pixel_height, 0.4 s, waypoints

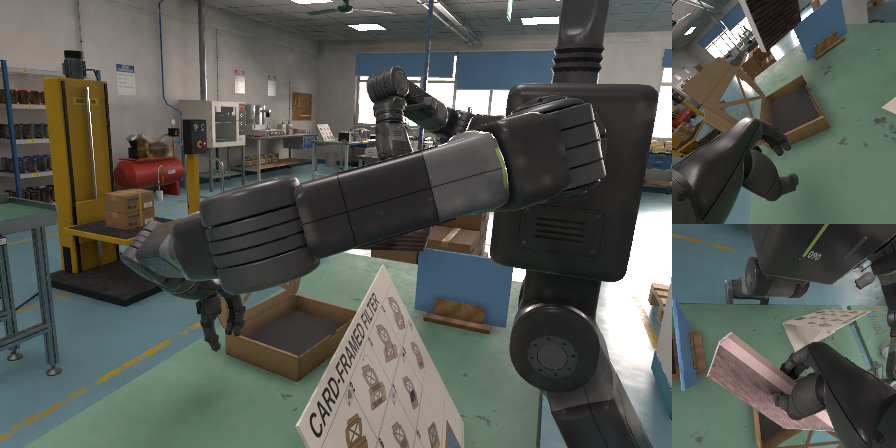R 130 161 1020, -12 96 25, 28 27 -92, 15, tips 14 31 124, 21 62 125, 3 61 125, -10 43 56, -22 42 51. L -180 387 758, 10 99 8, -36 11 -93, 35, tips 15 -22 124, 24 -72 126, 6 -72 125, -10 -40 66, -21 -39 59. Base. Camera 502, 1 23 97, 100 -4 0

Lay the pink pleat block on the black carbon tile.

R361214297525460512485t501536483i499481492m502481490r500499500l501499500 L223335115t500500500i500500500m500500500l500500500 B500500500
